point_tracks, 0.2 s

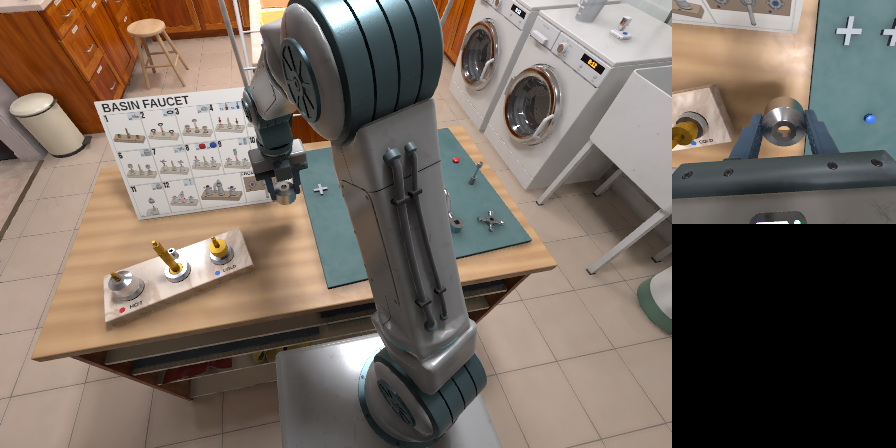R -119 -77 725, 0 59 81, 94 -28 20, 46. Base. Camera 681, 0 -59 -80
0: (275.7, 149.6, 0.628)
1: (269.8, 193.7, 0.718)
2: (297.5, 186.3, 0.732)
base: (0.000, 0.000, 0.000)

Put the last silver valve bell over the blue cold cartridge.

0: (249.8, 156.6, 0.603)
1: (248.9, 201.6, 0.692)
2: (273.4, 194.1, 0.706)
